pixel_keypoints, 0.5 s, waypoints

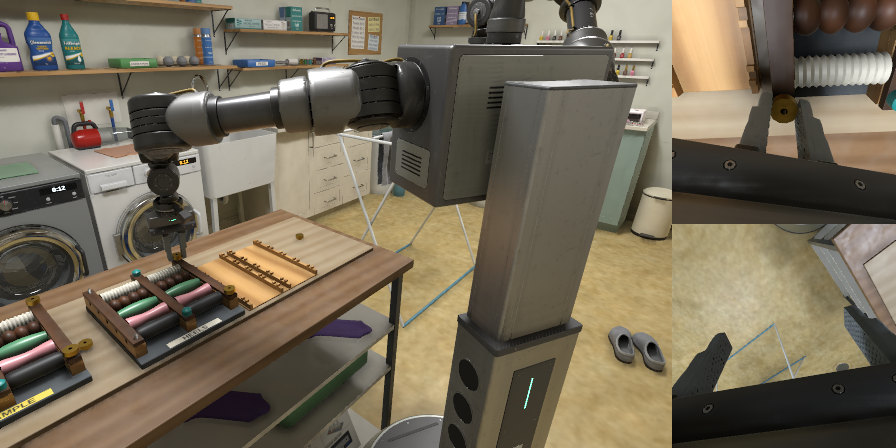R 378 -344 1122, -1 92 40, -93 14 -34, 110. L -417 80 1072, -1 92 40, -85 21 -49, 23. Base. Camera 582, 1 -92 -40

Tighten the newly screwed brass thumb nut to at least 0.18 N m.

R642241500 L334480500337541518344546481 B500500500
